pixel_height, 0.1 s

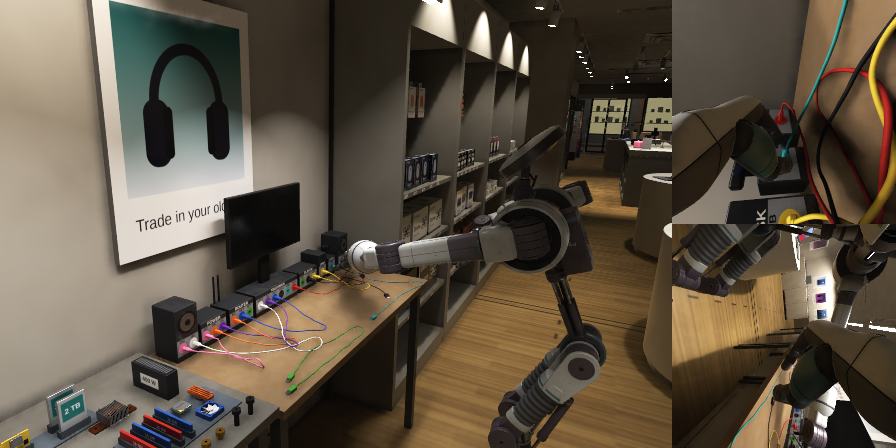R 578 697 2096, -75 66 -8, 0 -12 -99, 16, tips 21 33 153, 23 84 155, 9 54 92. L 17 780 2279, -68 56 48, -47 17 -87, 4, tips 19 -39 153, 24 -71 155, 9 -56 78. Base. Camera 835, 0 24 97, 100 -1 0

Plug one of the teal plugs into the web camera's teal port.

R456262137500500500501t500500500i500500500m500500500 L336265055500500500496t501488498i502512497m500500500 B500500500
